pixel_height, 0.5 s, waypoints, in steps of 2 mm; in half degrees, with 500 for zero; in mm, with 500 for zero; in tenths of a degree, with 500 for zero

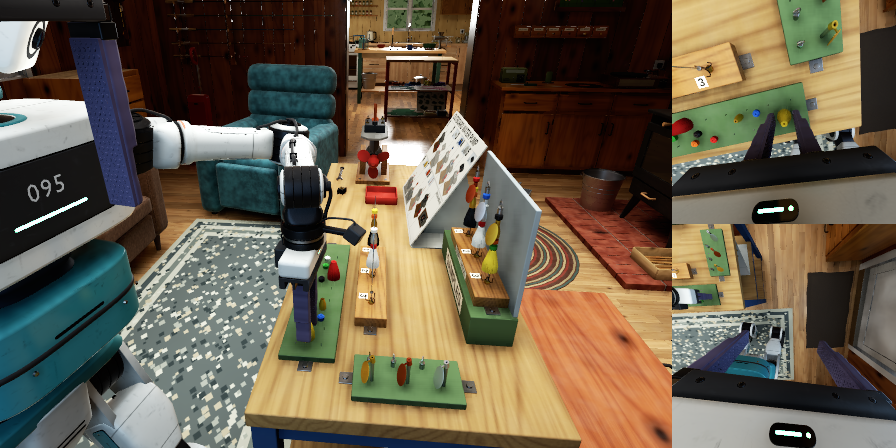R -185 118 243, 0 100 0, -29 0 -96, 128. L -50 480 592, 0 100 0, -18 0 -98, 33. Base. Camera 1318, 0 43 90, 100 0 0

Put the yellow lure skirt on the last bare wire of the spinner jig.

R044226600 L306327416500500500467
